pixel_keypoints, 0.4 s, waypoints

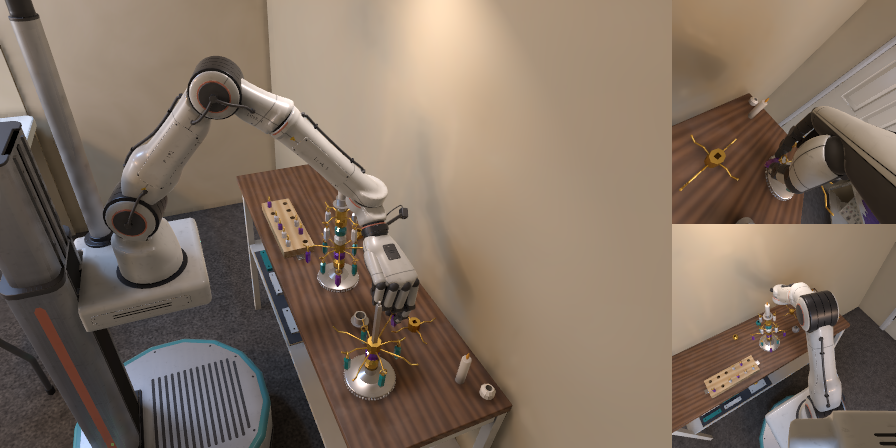R 133 216 1091, -10 91 41, 50 40 -77, 0, tips 30 53 176, 30 83 178, 8 57 91, -14 54 84, -30 54 77. Base. Camera 945, 3 -80 -60

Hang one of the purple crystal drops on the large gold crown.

R558578493547637495554647490t501507498i500493499m499500500r500500499l501500501 B500500500
